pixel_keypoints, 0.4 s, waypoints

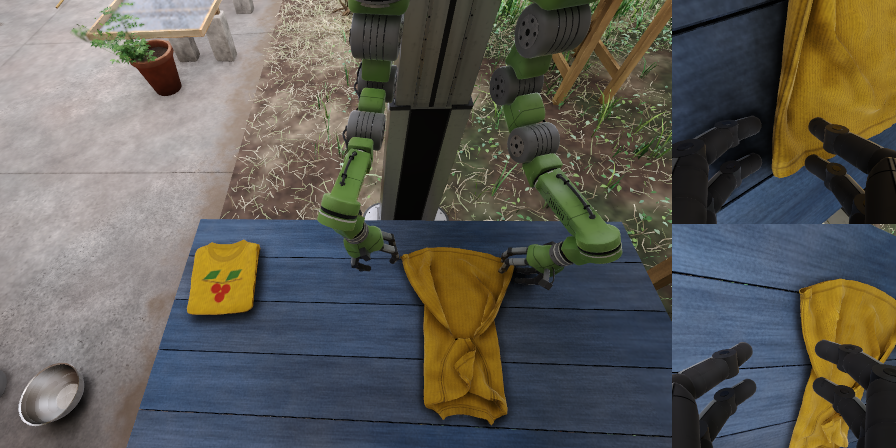R 112 90 894, 42 46 78, 90 -33 -29, 53, tips 18 -34 147, 18 34 147, -18 34 147, -18 -34 146. L 515 135 984, -33 36 87, -85 -52 -10, 39, tips 19 28 146, 18 -27 147, -18 -28 147, -18 27 147. Base. Camera 1750, -6 -55 -83

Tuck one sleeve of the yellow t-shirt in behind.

R525520500527556501555542499t500500500i500500500m500500500r500500500 L707550503665560503678574502t500494500i500507500m500507500r500493500 B500500500
